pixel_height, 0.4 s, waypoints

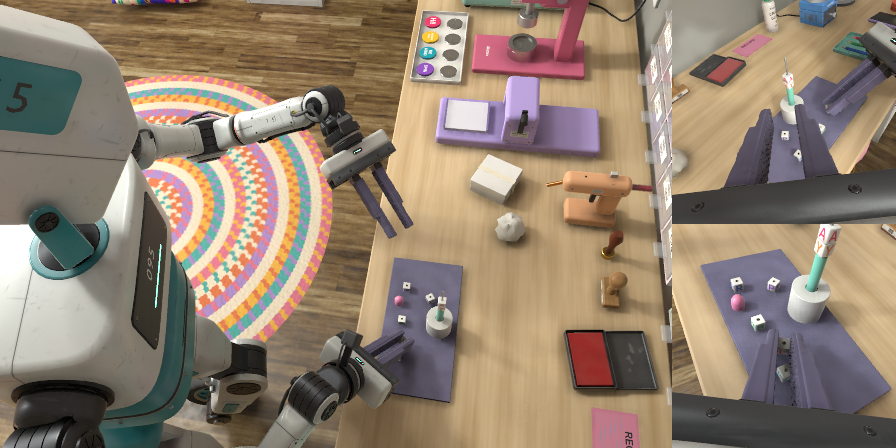R 29 1075 432, 56 60 57, 72 0 -70, 13. L 31 934 594, 48 49 -73, -84 0 -55, 25. Base. Camera 1111, -7 84 54, 100 9 0

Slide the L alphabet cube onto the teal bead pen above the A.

R417320149500463500487 L397225177 B500500500
